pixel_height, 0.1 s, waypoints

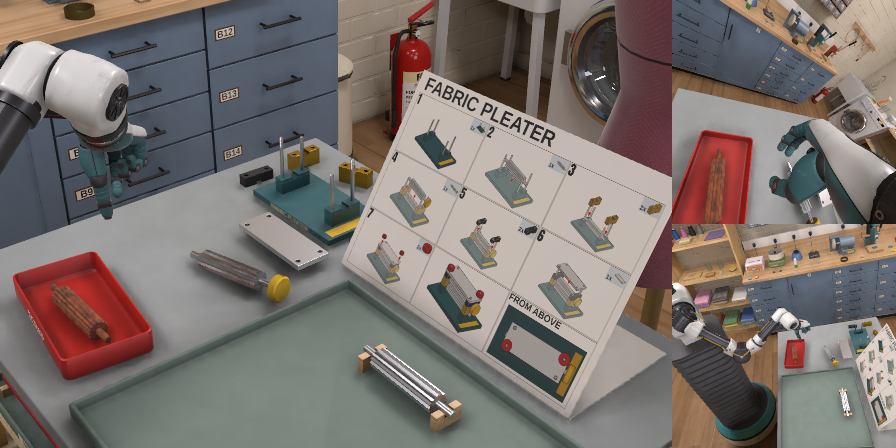R -298 623 1086, 0 100 0, -10 0 99, 38, tips 15 20 124, 24 73 125, 6 73 125, -10 40 66, -21 39 60. Base. Camera 786, 0 52 85, 100 0 0

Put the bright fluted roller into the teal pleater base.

R107197163500500500501t500500500i500500500m500500500r500500500l500500500 B494485516
